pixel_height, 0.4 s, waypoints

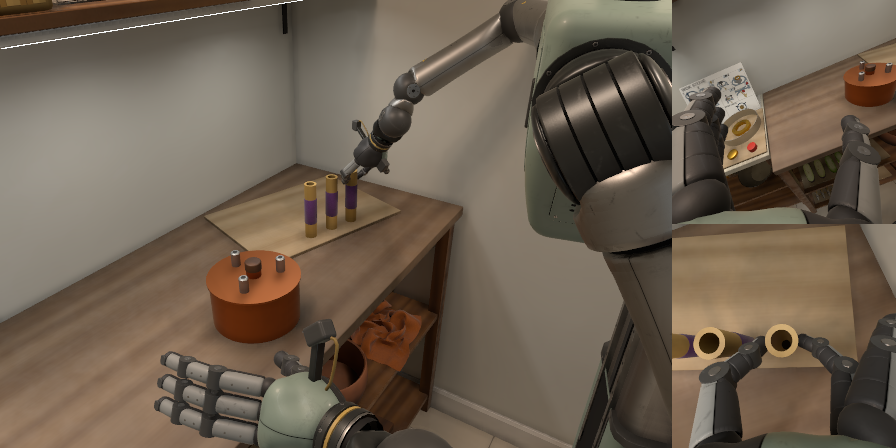R 50 580 1312, -39 81 44, 75 0 66, 28, tips 0 -25 145, 23 99 132, 0 21 147, -23 103 129. L -107 415 422, -74 16 66, 66 39 64, 126, tips 0 76 145, 23 -74 147, 0 -74 147, -23 -74 147. Base. Camera 722, 0 48 88, 100 -1 0

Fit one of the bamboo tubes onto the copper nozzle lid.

R352176142500500500483t500508498i500497503m500487495r500494505 L233371307500500500500 B500501501
